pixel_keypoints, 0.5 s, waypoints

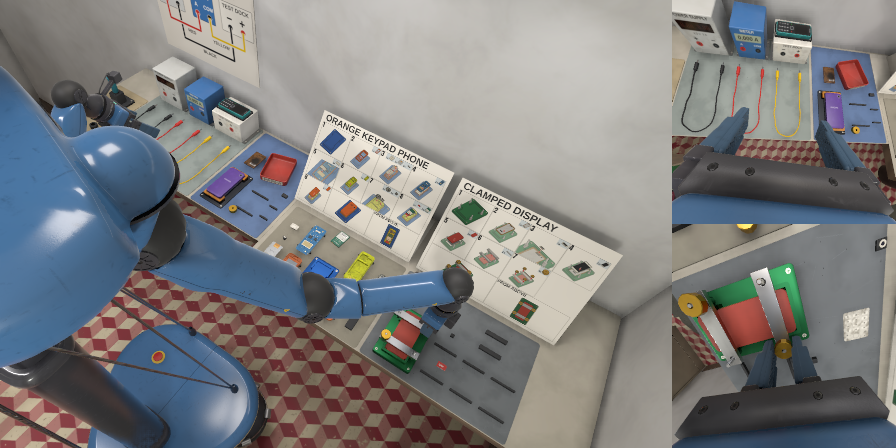R 241 265 1105, -8 60 80, 63 -59 50, 25. L -552 -285 1221, 35 7 94, 78 54 -33, 94. Base. Camera 1879, 8 -60 -80

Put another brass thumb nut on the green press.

R605621499586663497597640502 L272329500 B500500500
